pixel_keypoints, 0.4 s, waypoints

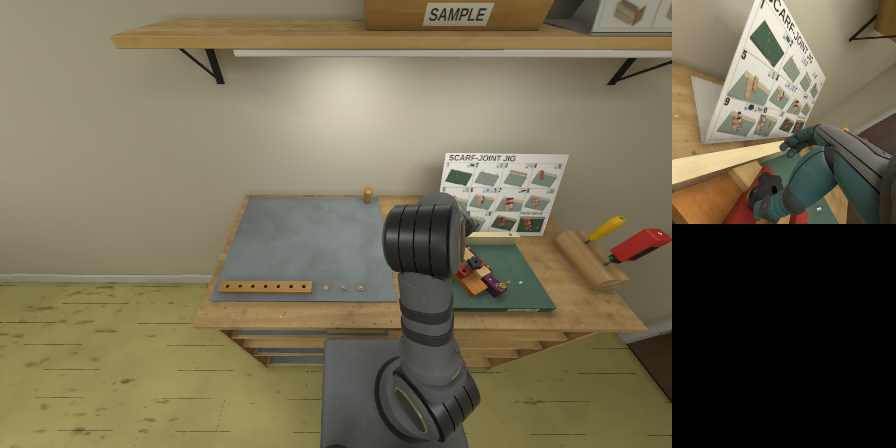R 397 39 719, 17 58 80, 85 -49 18, 65, tips 12 0 104, 20 77 105, 5 77 105. Base. Head 0 49. Camera 1544, 0 -66 -75

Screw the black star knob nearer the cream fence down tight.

R642474524622518521636499524t501501500i500500500m500500500 B500500500
